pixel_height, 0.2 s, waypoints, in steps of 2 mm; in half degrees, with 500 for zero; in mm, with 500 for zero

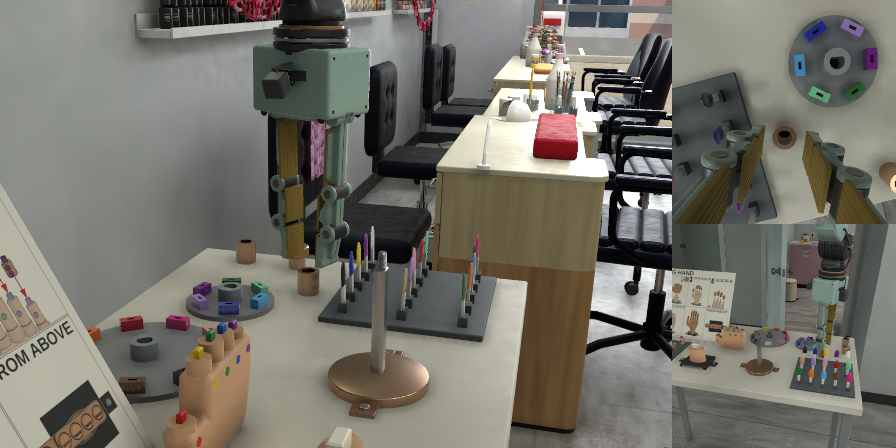R -29 297 943, 0 100 0, -79 0 62, 44. Camera 1215, 0 28 96, 100 -2 0

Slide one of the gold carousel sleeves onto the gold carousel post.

R307259447500500500500
